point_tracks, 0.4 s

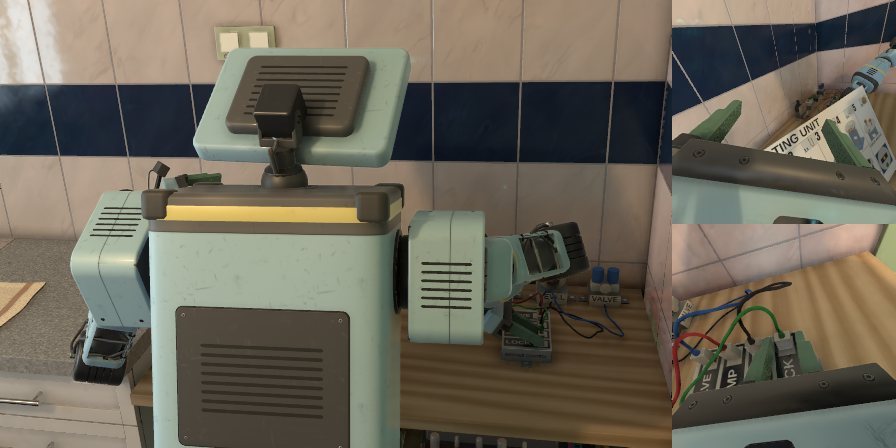R 421 234 1698, 87 49 2, -21 40 -89, 30. L -241 -60 1729, 91 -14 38, 37 68 -63, 110. Base. Camera 956, -6 -92 -39
0: (485.8, 306.1, 1.696)
1: (535.1, 328.0, 1.721)
2: (535.4, 340.3, 1.676)
10: (167.0, 202.7, 1.683)
11: (231.4, 215.7, 1.688)
12: (214.1, 175.7, 1.770)
base: (0.000, 0.000, 0.000)

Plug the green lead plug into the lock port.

0: (478.0, 291.0, 1.683)
1: (523.3, 317.0, 1.719)
2: (523.4, 332.0, 1.663)
10: (167.0, 202.9, 1.683)
11: (231.4, 215.9, 1.688)
12: (214.1, 175.8, 1.770)
